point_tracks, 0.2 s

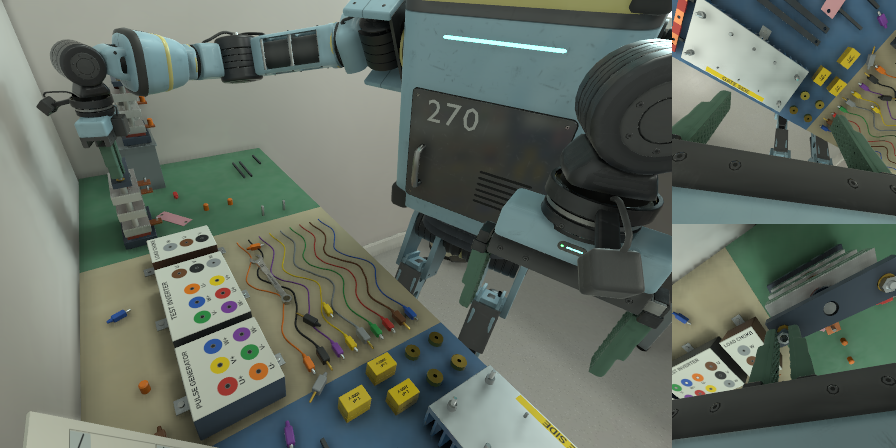R -460 -112 730, -4 82 57, -27 -56 79, 12. L 188 96 336, -4 82 56, -78 -38 50, 110. Base. Camera 529, 4 -82 -56
0: (95.7, 112.3, 0.662)
1: (114.3, 172.9, 0.718)
2: (117.6, 166.3, 0.743)
10: (584.1, 219.7, 0.268)
11: (464.1, 290.3, 0.369)
12: (607.2, 361.8, 0.304)
base: (0.000, 0.000, 0.000)

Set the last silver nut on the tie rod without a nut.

0: (96.5, 114.7, 0.664)
1: (115.6, 173.6, 0.725)
2: (117.7, 169.5, 0.740)
10: (584.1, 219.6, 0.268)
11: (464.1, 290.2, 0.369)
12: (607.2, 361.7, 0.304)
